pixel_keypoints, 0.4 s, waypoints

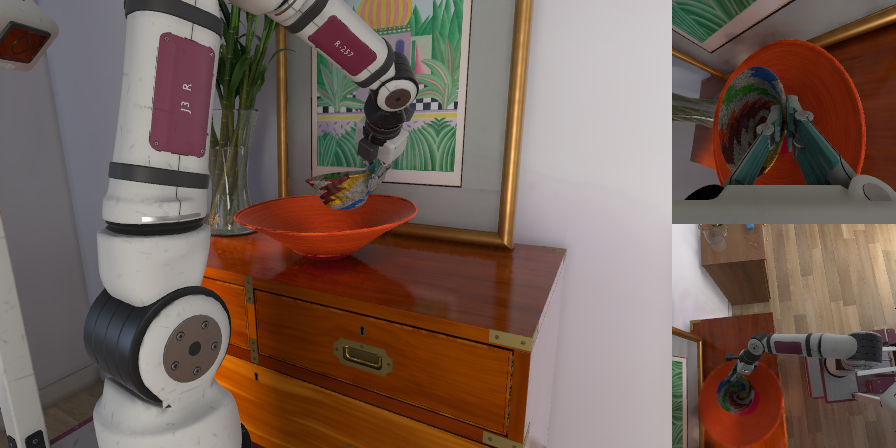R 75 -95 900, -5 51 86, 75 59 -31, 5. Camera 306, -3 -97 -24

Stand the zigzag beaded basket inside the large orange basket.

R531412547514462537522469542
